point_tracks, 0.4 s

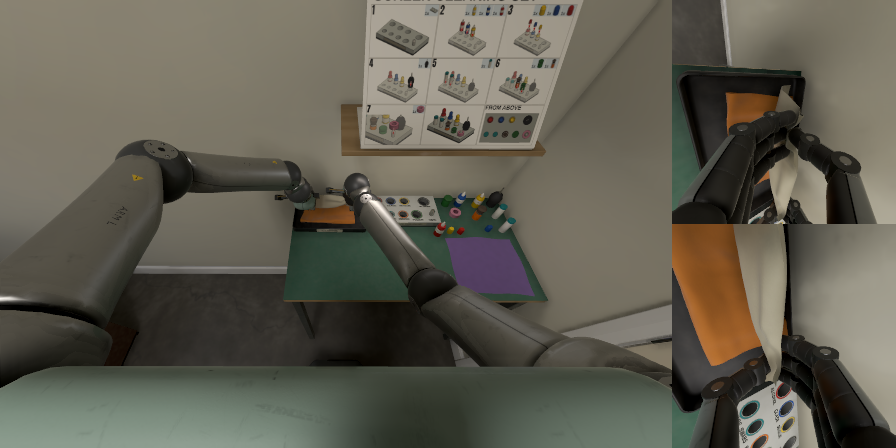R 62 -106 930, 0 2 100, 0 -100 2, 0, tips 0 -18 143, 23 -4 145, 0 -1 146, -23 -3 145. L -108 -91 912, 1 3 100, 1 -100 3, 0, tips 0 14 144, 23 4 144, 0 -2 148, -23 2 144. Base. Head 0 54. Camera 784, 0 -58 -81
0: (353.0, 191.2, 0.810)
1: (350.7, 198.6, 0.929)
2: (350.8, 193.5, 0.930)
3: (0.000, -0.018, 0.143)
4: (0.023, -0.004, 0.145)
5: (0.000, -0.001, 0.146)
6: (-0.023, -0.003, 0.145)
10: (302.4, 194.6, 0.792)
11: (306.9, 196.8, 0.912)
12: (306.9, 202.0, 0.912)
13: (0.000, 0.014, 0.144)
14: (0.023, 0.004, 0.144)
15: (0.000, -0.002, 0.148)
16: (-0.023, 0.002, 0.144)
base: (0.000, 0.000, 0.000)
head: (0.001, 0.948)

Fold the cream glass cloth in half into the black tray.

0: (352.7, 199.0, 0.813)
1: (350.6, 206.8, 0.932)
2: (350.6, 201.8, 0.933)
3: (0.000, -0.016, 0.142)
4: (0.023, -0.003, 0.145)
5: (0.000, -0.004, 0.145)
10: (302.5, 202.6, 0.799)
11: (307.0, 205.4, 0.919)
12: (306.9, 210.5, 0.917)
13: (0.000, 0.010, 0.142)
14: (0.023, 0.004, 0.145)
15: (0.000, 0.004, 0.145)
